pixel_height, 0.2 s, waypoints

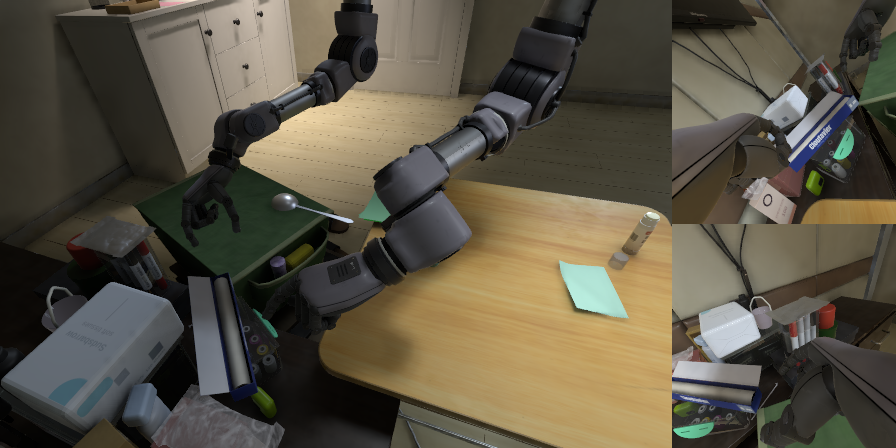R -264 446 524, 29 74 -61, -94 12 -31, 45, tips 15 5 125, 24 87 126, 5 43 74, -11 40 66, -27 38 59. L -57 432 298, -32 94 -14, 93 34 14, 0, tips 33 -78 95, 26 -110 121, 5 -40 64, -11 -38 59, -27 -36 54. Base. Camera 612, -3 64 77, 100 5 0

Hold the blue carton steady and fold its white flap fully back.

done
